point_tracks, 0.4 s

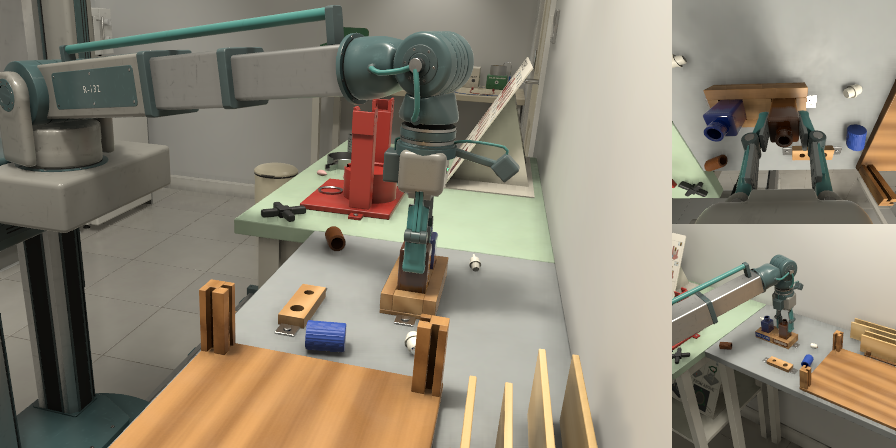R 100 36 744, -4 94 33, -26 31 -91, 35. Camera 345, 4 -94 -33
0: (424.5, 157.5, 0.704)
1: (418.9, 244.7, 0.769)
2: (412.8, 260.7, 0.719)

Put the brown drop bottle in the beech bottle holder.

0: (423.2, 168.3, 0.708)
1: (415.9, 259.2, 0.757)
2: (413.7, 265.2, 0.739)
